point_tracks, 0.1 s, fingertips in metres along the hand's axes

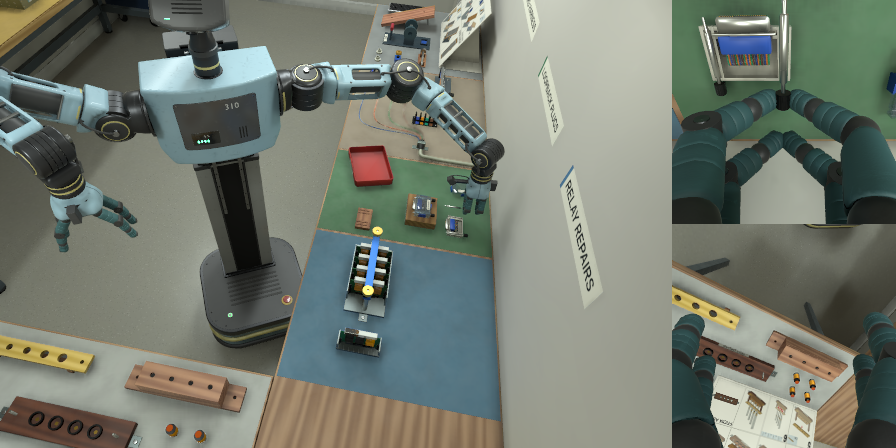R -491 18 881, -4 62 78, 95 -22 22, 112, tips 19 -66 131, 19 66 131, -19 66 131, -19 -66 131. L 420 -47 1319, 5 64 77, 20 -76 62, 4, tips 18 9 131, 19 -11 131, -19 -6 130, -19 5 130. Base. Camera 1051, 4 -62 -78
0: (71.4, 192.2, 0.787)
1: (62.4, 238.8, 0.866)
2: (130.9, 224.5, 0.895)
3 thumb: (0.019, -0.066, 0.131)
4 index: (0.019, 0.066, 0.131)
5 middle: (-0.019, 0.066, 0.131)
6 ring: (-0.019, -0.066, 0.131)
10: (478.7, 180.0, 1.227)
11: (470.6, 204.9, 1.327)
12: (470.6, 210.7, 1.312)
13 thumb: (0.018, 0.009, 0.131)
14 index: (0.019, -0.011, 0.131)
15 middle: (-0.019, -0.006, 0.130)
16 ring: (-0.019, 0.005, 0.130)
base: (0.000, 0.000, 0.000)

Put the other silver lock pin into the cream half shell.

0: (71.4, 192.2, 0.787)
1: (62.4, 238.8, 0.866)
2: (130.8, 224.6, 0.895)
10: (480.7, 188.1, 1.251)
11: (473.2, 212.3, 1.349)
12: (473.2, 217.1, 1.337)
13 thumb: (0.018, -0.001, 0.127)
14 index: (0.019, 0.005, 0.124)
15 middle: (-0.019, 0.007, 0.124)
16 ring: (-0.019, -0.009, 0.123)
